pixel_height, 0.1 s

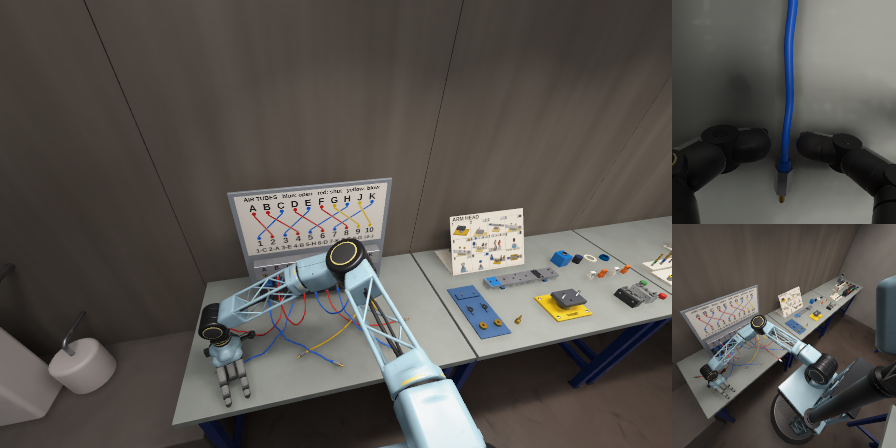R -379 997 492, -1 100 1, 41 1 -91, 19, tips 0 -22 158, 30 123 159, 0 20 160, -30 125 157. Base. Head -9 36. Camera 1001, 0 58 81, 100 0 0

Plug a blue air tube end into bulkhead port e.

R233365002500500500494t500504500i500502498m500495500r500500500 B500500500 E499500
